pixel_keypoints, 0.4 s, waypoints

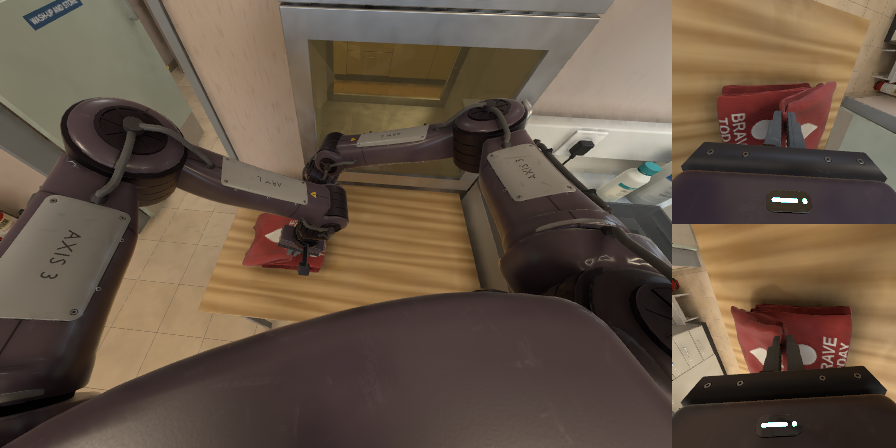R -118 -31 732, -41 46 79, 91 27 31, 7. L -129 81 666, -41 39 82, -90 -29 -31, 7. Base. Camera 740, 0 -51 -86

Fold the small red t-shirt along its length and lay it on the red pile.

R484456524468487520473489515 L476523520460541519466543515 B500500500
